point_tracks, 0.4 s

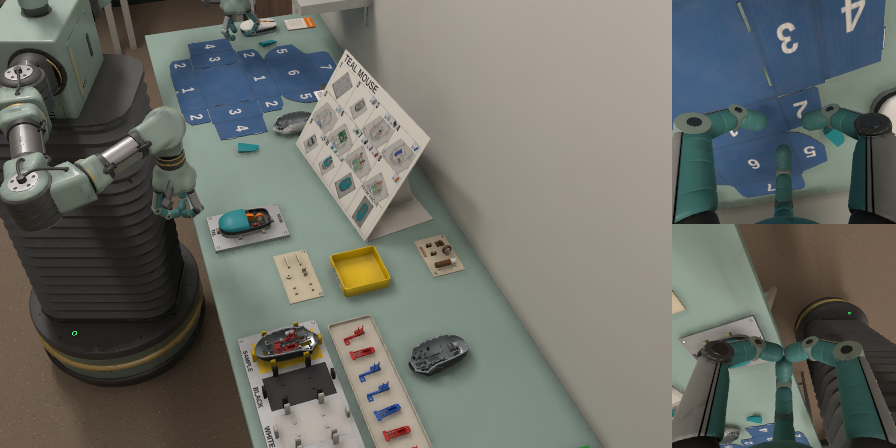R -342 -21 1506, -2 71 70, -88 -35 33, 3, tips 0 -10 133, 8 5 133, -8 4 133. L -310 -597 2158, -1 72 69, -51 -60 62, 40, tips 0 28 133, 24 -14 132, -24 -14 133. Base. Camera 1175, 1 -71 -70
0: (172.5, 171.9, 1.422)
1: (184.8, 215.2, 1.502)
2: (176.5, 211.6, 1.509)
3: (0.000, -0.010, 0.133)
4: (0.008, 0.005, 0.133)
5: (-0.008, 0.004, 0.133)
10: (233.9, -0.6, 2.075)
11: (233.6, 31.2, 2.177)
12: (241.5, 39.3, 2.140)
13: (0.000, 0.028, 0.133)
14: (0.024, -0.014, 0.132)
15: (-0.024, -0.014, 0.133)
base: (0.000, 0.000, 0.000)

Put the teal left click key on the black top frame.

0: (172.5, 171.9, 1.422)
1: (184.8, 215.1, 1.502)
2: (176.5, 211.6, 1.510)
5: (-0.008, 0.004, 0.132)
10: (248.9, -11.4, 2.133)
11: (250.2, 22.5, 2.228)
12: (263.1, 26.1, 2.196)
